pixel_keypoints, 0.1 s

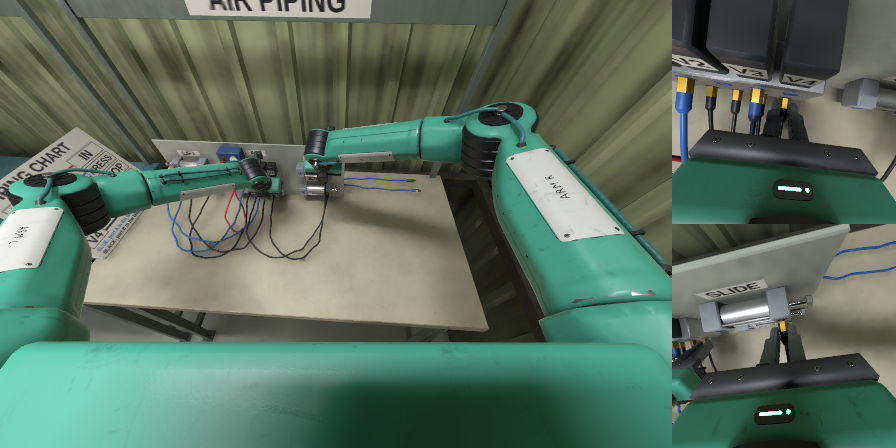R -34 -165 780, 4 14 99, 100 6 -5, 13. L -240 -119 868, 4 14 99, 100 6 -5, 13. Base. Head 0 53. Camera 691, 0 -60 -80

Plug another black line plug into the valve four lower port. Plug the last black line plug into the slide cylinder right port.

R486404509487425508493425508 L427436507441450507435450506
